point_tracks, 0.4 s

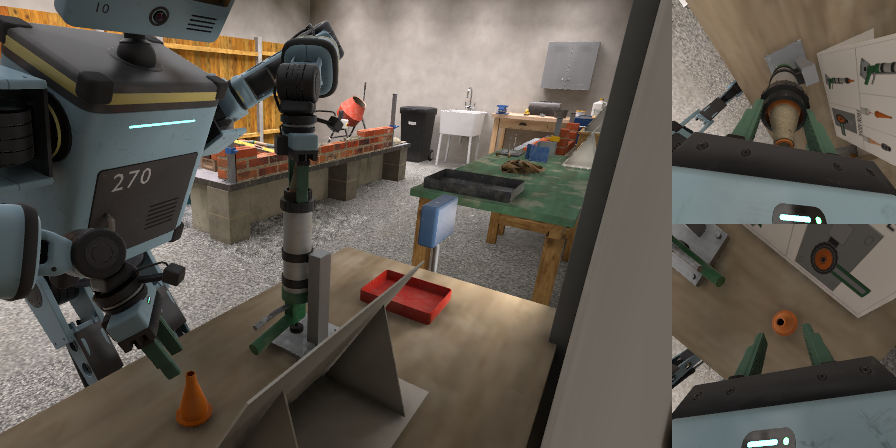R -260 212 656, 37 83 42, 29 33 -90, 50. L -77 -65 838, -4 94 33, 33 33 -88, 55. Base. Camera 558, 4 -94 -33
0: (127.3, 300.0, 0.606)
1: (172.9, 343.7, 0.688)
2: (169.7, 371.0, 0.625)
10: (297.5, 130.7, 0.798)
11: (301.7, 195.8, 0.805)
12: (292.4, 186.2, 0.871)
base: (0.000, 0.000, 0.000)

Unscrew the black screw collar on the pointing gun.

0: (127.5, 300.2, 0.606)
1: (173.0, 343.8, 0.688)
2: (169.9, 371.1, 0.625)
10: (298.0, 128.2, 0.797)
11: (312.1, 190.7, 0.825)
12: (283.5, 186.5, 0.848)
